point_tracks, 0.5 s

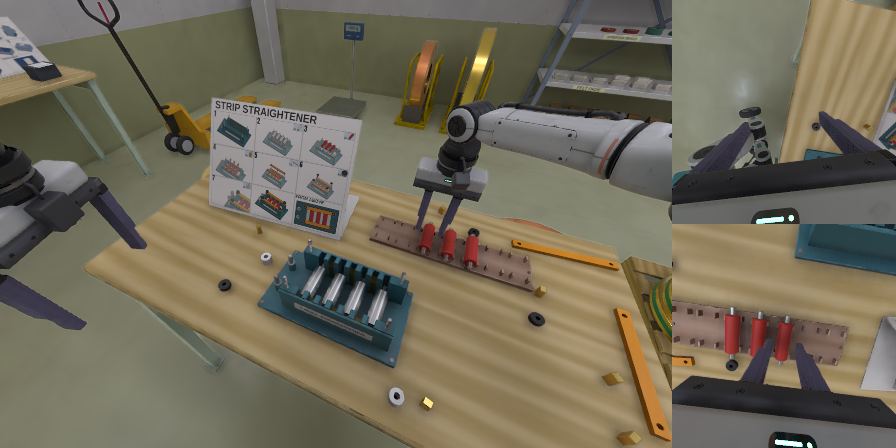R 230 6 624, 0 70 72, -92 -29 28, 42. L -349 81 392, 0 70 72, 9 -71 69, 128. Base. Camera 516, 0 -70 -72
0: (444.9, 186.0, 0.538)
1: (443.0, 229.2, 0.616)
2: (417.0, 221.8, 0.633)
10: (42.0, 221.1, 0.306)
11: (136.8, 239.6, 0.443)
12: (66.8, 324.4, 0.341)
base: (0.000, 0.000, 0.000)

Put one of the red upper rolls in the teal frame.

0: (443.5, 189.7, 0.546)
1: (441.0, 231.8, 0.624)
2: (417.0, 224.9, 0.640)
10: (42.0, 221.1, 0.306)
11: (136.8, 239.6, 0.443)
12: (66.8, 324.4, 0.340)
